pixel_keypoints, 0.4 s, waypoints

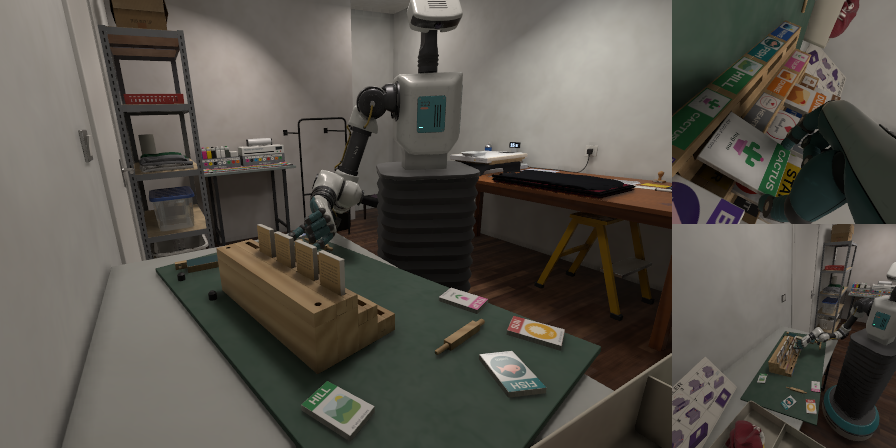R -85 50 783, -69 57 -43, 66 27 -70, 35, tips 15 11 125, 15 77 125, 6 45 63, -10 43 55, -22 42 51. Base. Camera 387, -4 -96 -29

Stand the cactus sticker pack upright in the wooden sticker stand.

R502488520462528515472535528t501516499i502485497m500499501r500499500l500500500 B500500500
